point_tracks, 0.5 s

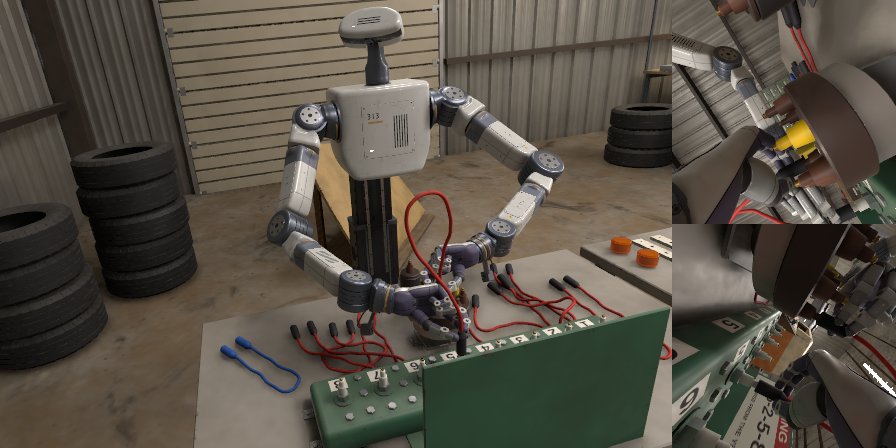R 234 210 862, 56 45 -70, 83 -30 47, 10, tips 15 35 124, 23 61 125, 6 58 125, -10 43 56, -22 42 51. L 229 143 978, -35 53 -77, 93 7 -37, 13, tips 14 -34 124, 24 -61 125, 6 -61 126, -10 -43 56, -22 -42 51. Base. Camera 674, -9 -92 -37
0: (414.1, 296.9, 0.946)
1: (451.2, 335.4, 0.855)
2: (461.9, 329.1, 0.869)
3: (0.015, 0.035, 0.124)
4: (0.023, 0.061, 0.125)
5: (0.006, 0.058, 0.125)
6: (-0.010, 0.043, 0.056)
7: (-0.022, 0.042, 0.051)
10: (448.4, 255.9, 1.070)
11: (447.6, 289.3, 0.972)
12: (432.5, 287.4, 0.984)
13: (0.014, -0.034, 0.124)
14: (0.024, -0.061, 0.125)
15: (0.006, -0.061, 0.126)
16: (-0.010, -0.043, 0.056)
17: (-0.022, -0.042, 0.051)
base: (0.000, 0.000, 0.000)

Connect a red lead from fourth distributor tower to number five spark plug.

0: (414.1, 305.4, 0.948)
1: (452.1, 344.9, 0.861)
2: (459.4, 340.6, 0.870)
3: (0.021, 0.074, 0.104)
4: (0.021, 0.040, 0.117)
5: (0.005, 0.038, 0.115)
10: (450.7, 263.1, 1.072)
11: (447.6, 297.6, 0.977)
12: (438.3, 296.5, 0.984)
13: (0.020, -0.071, 0.105)
14: (0.020, -0.040, 0.116)
15: (0.005, -0.042, 0.116)
